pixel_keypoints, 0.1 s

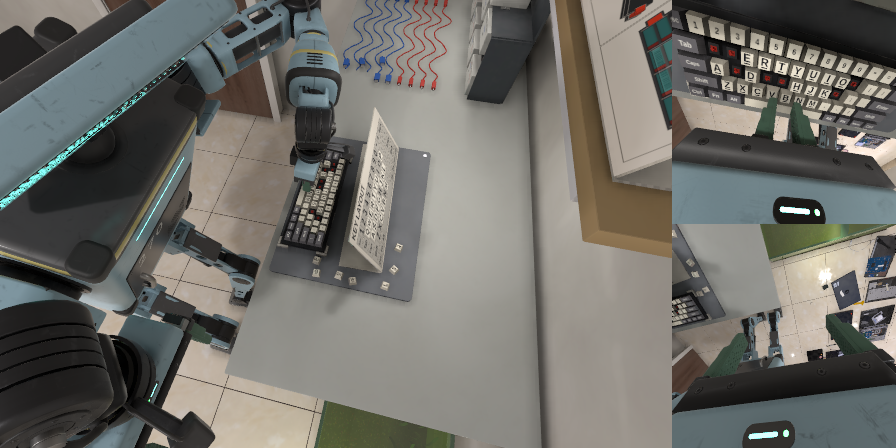R -181 192 394, 2 47 88, -24 86 -46, 110. L -70 -106 870, -12 45 89, -22 86 -46, 21. Base. Camera 770, -1 -47 -88

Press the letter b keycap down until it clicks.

L474392498471440503473431493
